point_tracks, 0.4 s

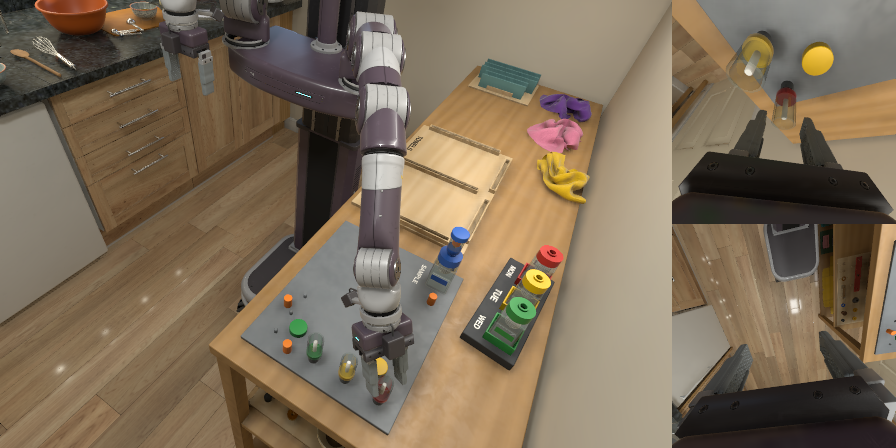R -337 -331 931, -10 71 70, 85 43 -31, 94. L 90 280 718, 11 94 32, 91 -23 36, 48. Base. Camera 1641, 10 -71 -69
0: (181.6, 25.9, 0.848)
1: (172.4, 72.7, 0.949)
2: (208.5, 88.2, 0.913)
10: (380.6, 321.8, 0.680)
11: (401.4, 372.8, 0.730)
12: (368.8, 386.7, 0.706)
base: (0.000, 0.000, 0.000)

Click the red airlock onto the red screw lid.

0: (181.6, 26.1, 0.847)
1: (172.4, 72.9, 0.948)
2: (208.6, 88.4, 0.913)
10: (379.6, 326.1, 0.688)
11: (400.0, 376.4, 0.738)
12: (367.3, 389.8, 0.714)
